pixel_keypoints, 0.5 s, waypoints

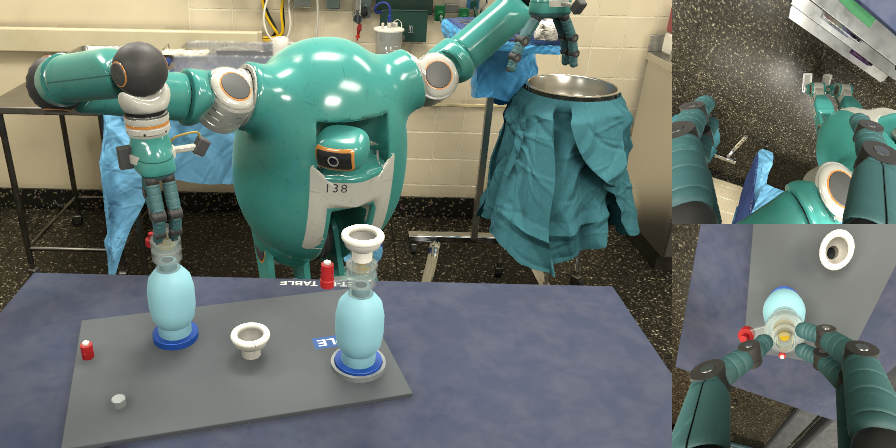R -259 5 988, 1 90 44, 48 39 -79, 21, tips 0 -20 146, 12 19 147, -12 18 147. L 414 -326 1338, -2 90 43, -90 17 -39, 126, tips 0 75 145, 12 -74 147, -12 -74 147. Base. Camera 647, 1 -90 -44

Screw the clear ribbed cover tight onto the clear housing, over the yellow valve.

R317397503325505495329513511t500510497i500493498m500492498 L713164500 B500500500
